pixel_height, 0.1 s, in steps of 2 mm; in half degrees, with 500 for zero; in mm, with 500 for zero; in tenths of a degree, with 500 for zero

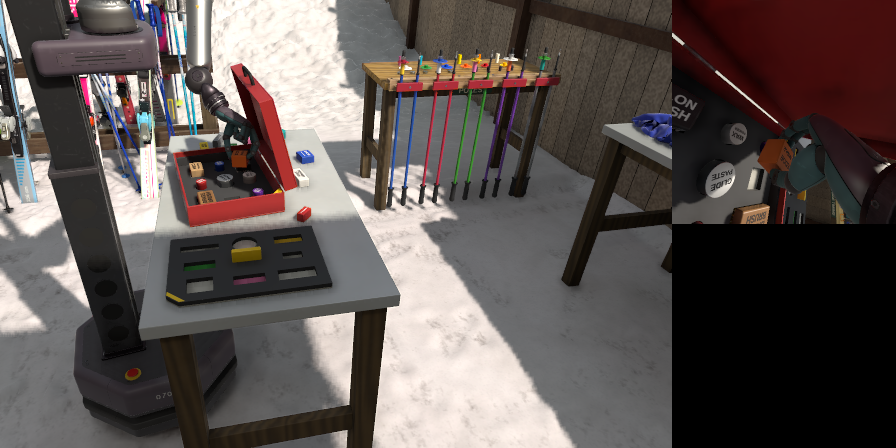R -260 570 1291, 2 86 -51, 100 0 4, 37, tips 15 20 124, 24 72 126, 6 72 125, -11 42 56, -22 42 51. Base. Camera 1471, 1 52 85, 100 -3 0

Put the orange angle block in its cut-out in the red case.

R235168441501479500485t501521495i499488497m500489496r500500500l500500500 B500500500
